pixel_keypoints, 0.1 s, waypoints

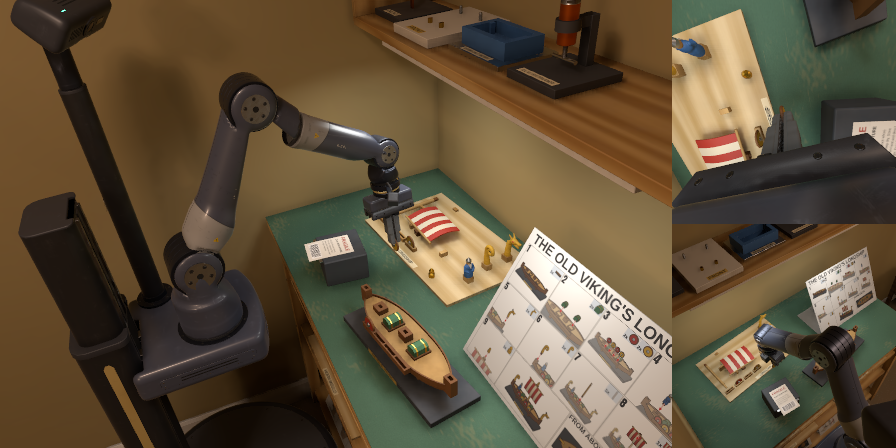R 142 33 1342, 19 89 42, -90 33 -29, 4. Base. Camera 891, -12 -82 -56

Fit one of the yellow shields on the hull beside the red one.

R543474429557541432545548430 B500500500
